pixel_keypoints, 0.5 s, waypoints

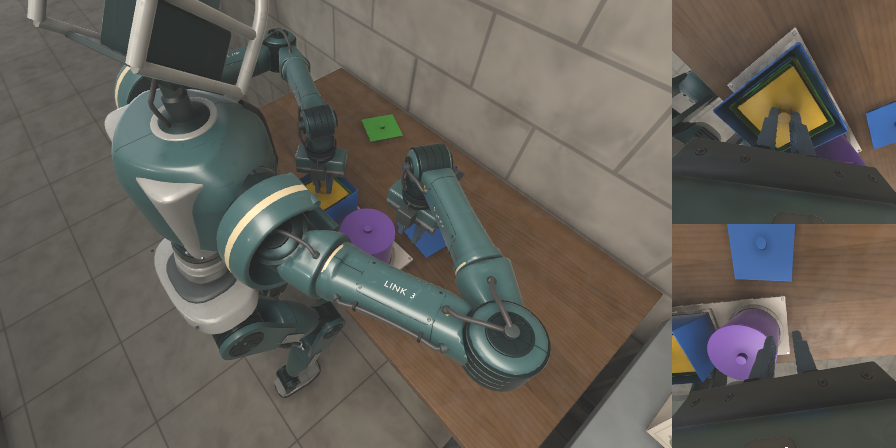R 157 18 769, 2 56 83, 72 56 -40, 24. L -31 -90 905, 2 55 83, 98 13 -11, 17. Base. Camera 811, -2 -56 -83

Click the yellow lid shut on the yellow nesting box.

L484396506493448506481446505 B500500500
